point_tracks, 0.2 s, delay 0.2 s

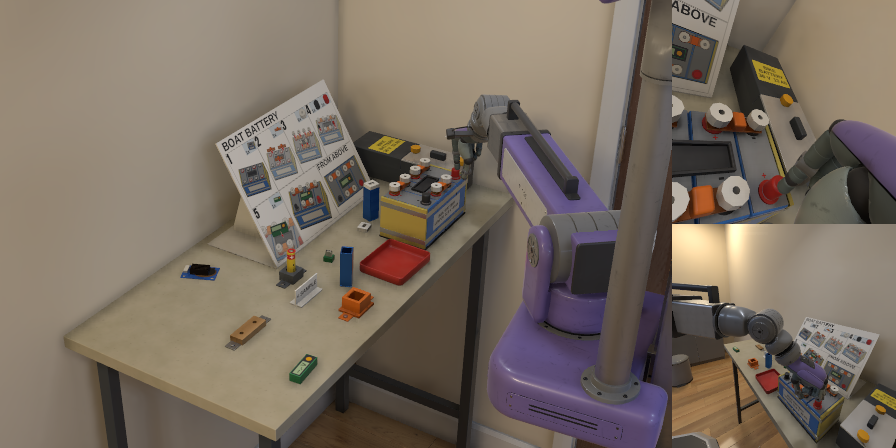R 285 -125 2409, -2 84 54, -24 -52 82, 12, tips 15 27 122, 15 71 123, 6 36 86, -8 32 79, -18 32 70. Base. Camera 1245, 0 -86 -50
0: (464.1, 121.3, 2.345)
1: (462.2, 171.8, 2.396)
2: (457.4, 165.0, 2.422)
3: (0.015, 0.027, 0.122)
4: (0.015, 0.071, 0.123)
5: (0.006, 0.036, 0.086)
6: (-0.008, 0.032, 0.079)
7: (-0.018, 0.032, 0.070)
base: (0.000, 0.000, 0.000)

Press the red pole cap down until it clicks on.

0: (463.2, 115.1, 2.346)
1: (462.0, 166.2, 2.393)
2: (457.4, 160.3, 2.419)
4: (0.016, 0.067, 0.122)
5: (0.006, 0.037, 0.087)
6: (-0.008, 0.032, 0.078)
7: (-0.018, 0.032, 0.071)
